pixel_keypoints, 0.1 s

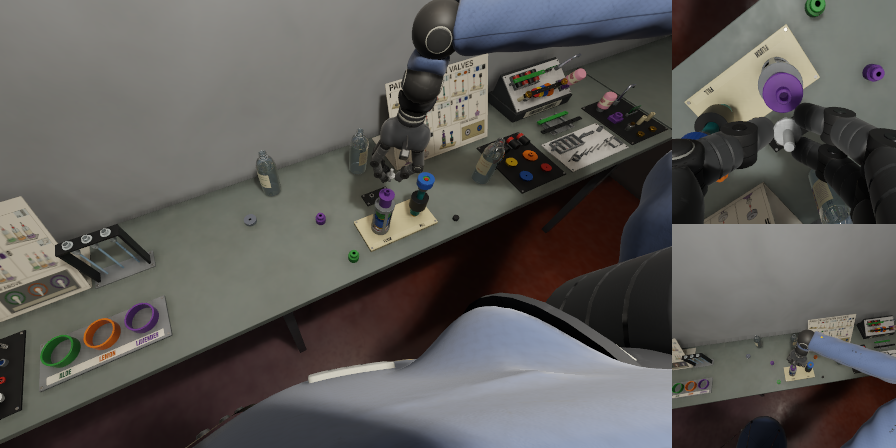R 148 -133 842, -7 53 84, -97 -23 7, 13, tips 0 -19 177, 15 17 178, -15 17 178. Base. Head -21 57. Camera 891, 0 -54 -84

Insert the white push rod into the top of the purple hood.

R563383506557434506550432506t500506498i500496498m500497499 B500500500 E501500
